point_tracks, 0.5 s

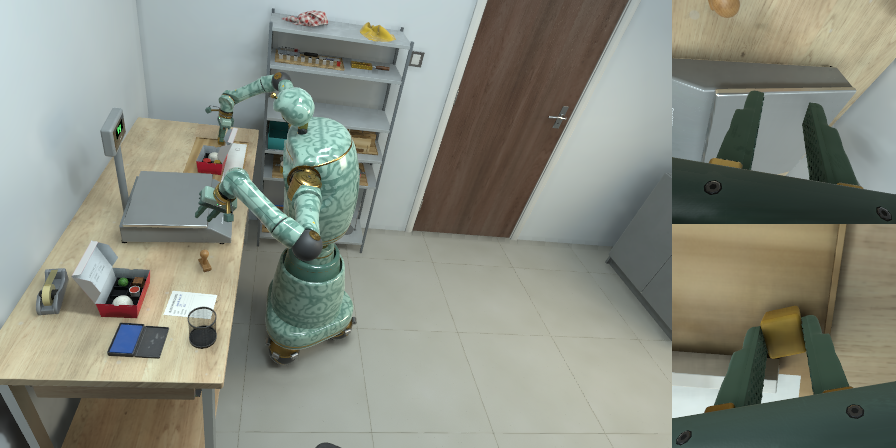R -592 -444 2286, -31 79 53, -35 -61 71, 28. L -435 -27 1463, -65 49 59, -75 -30 -59, 31. Base. Camera 1157, 15 -78 -60
0: (224.1, 115.4, 2.222)
1: (220.8, 139.0, 2.269)
2: (219.3, 134.6, 2.303)
10: (221.1, 195.7, 1.393)
11: (195.7, 212.4, 1.448)
12: (210.1, 217.1, 1.478)
base: (0.000, 0.000, 0.000)

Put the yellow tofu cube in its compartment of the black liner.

0: (224.1, 108.5, 2.187)
1: (220.4, 132.5, 2.235)
2: (218.8, 127.9, 2.268)
10: (221.0, 195.7, 1.393)
11: (195.7, 212.4, 1.448)
12: (210.1, 217.1, 1.478)
